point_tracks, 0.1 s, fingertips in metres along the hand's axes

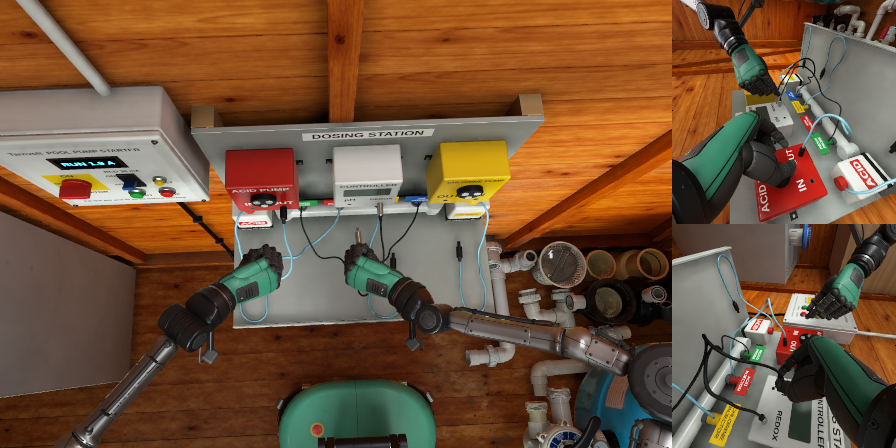R 48 52 953, -9 -62 78, -99 1 -10, 0, tips 13 38 124, 16 57 126, 7 44 67, -10 42 59, -22 40 53. L -142 58 914, -4 -58 81, -100 4 -2, 11, tips 15 -28 124, 15 -65 126, 6 -44 74, -10 -40 66, -22 -39 60. Camera 1156, 1 -26 -97
0: (367.5, 292.8, 0.859)
1: (364.0, 248.7, 0.954)
2: (354.2, 248.9, 0.952)
3 thumb: (0.013, 0.038, 0.124)
4 index: (0.016, 0.057, 0.126)
5 middle: (0.007, 0.044, 0.067)
6 ring: (-0.010, 0.042, 0.059)
7 little: (-0.022, 0.040, 0.053)
10: (255.5, 297.3, 0.816)
11: (253.3, 253.6, 0.913)
12: (269.6, 252.9, 0.914)
13 thumb: (0.015, -0.028, 0.124)
14 index: (0.015, -0.065, 0.126)
15 middle: (0.006, -0.044, 0.074)
16 ring: (-0.010, -0.040, 0.066)
17 little: (-0.022, -0.039, 0.060)

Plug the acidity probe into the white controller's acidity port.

0: (358.1, 276.4, 0.883)
1: (355.3, 235.3, 0.978)
2: (345.7, 235.5, 0.976)
3 thumb: (0.015, 0.047, 0.121)
4 index: (0.017, 0.048, 0.122)
5 middle: (0.007, 0.044, 0.065)
6 ring: (-0.010, 0.043, 0.057)
7 little: (-0.022, 0.041, 0.052)
10: (255.5, 297.6, 0.816)
11: (253.5, 253.6, 0.913)
12: (269.5, 253.0, 0.913)
13 thumb: (0.016, -0.028, 0.124)
17 little: (-0.021, -0.039, 0.059)
